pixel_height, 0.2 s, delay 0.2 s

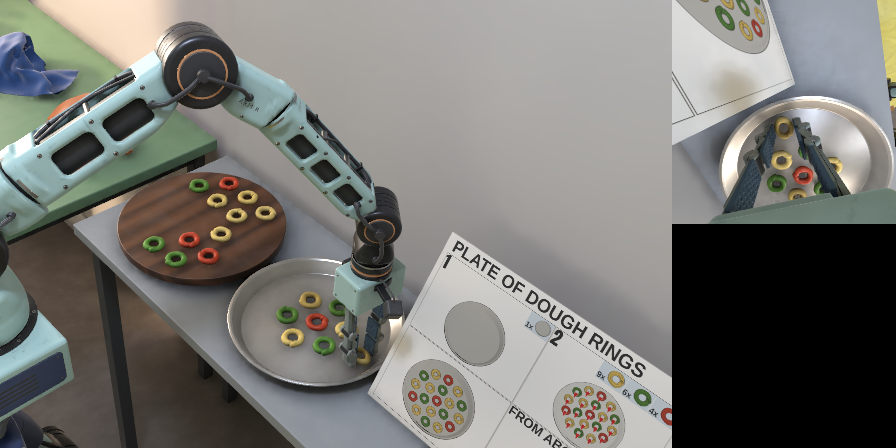R 111 1078 980, 0 100 0, -79 -1 -62, 33. Base. Camera 1110, 4 64 77, 100 -6 0

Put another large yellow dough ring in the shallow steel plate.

R360349027500500500515 B500500500
